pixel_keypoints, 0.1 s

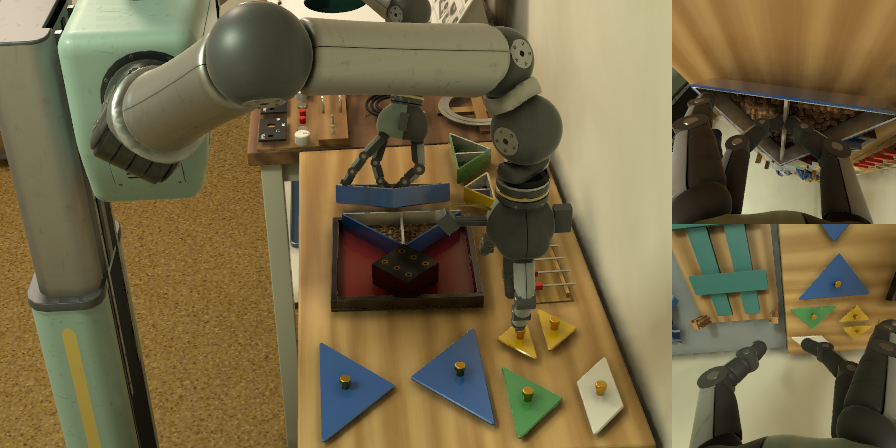R 215 92 1266, 4 83 55, -3 -55 84, 40, tips 0 -30 145, 23 100 131, 0 28 146, -23 100 131. L 101 -67 1883, -16 98 9, 99 16 -5, 0, tips 0 9 144, 23 -82 144, 0 -6 146, -23 -84 143. Camera 1036, -4 -83 -55

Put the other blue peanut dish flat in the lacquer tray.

R682488500681634501673593499t500500500i500504496m500500500r500504496 L566338498562439498548435498t500484491i500502501m500527484r500501500
